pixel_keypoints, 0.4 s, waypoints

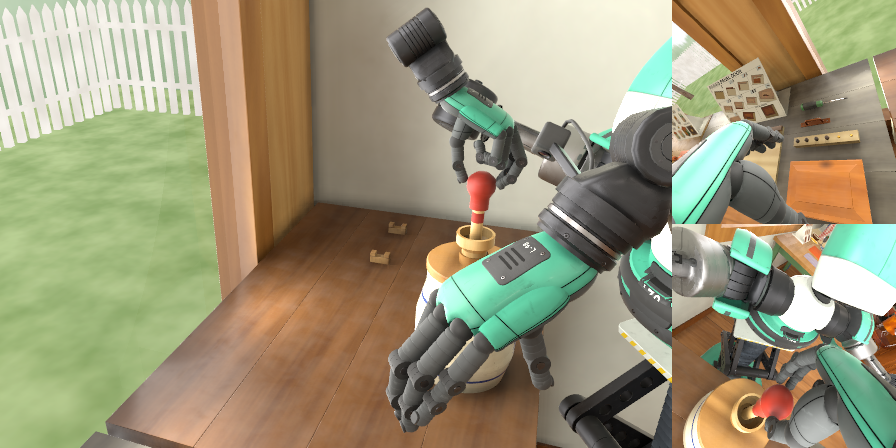R 215 -70 871, 1 90 44, 96 11 -25, 40, tips 15 19 124, 24 74 125, 6 74 125, -9 40 66, -21 39 59. L 108 127 469, 1 91 43, 98 -8 16, 96, tips 15 12 123, 21 -106 124, 4 -106 125, -13 -107 122, -28 -104 102. Base. Camera 652, -1 -91 -42

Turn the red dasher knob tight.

R653306500631425497658429503t504539486i498481495m500482493r499500498l501500497 L651538500 B500500500
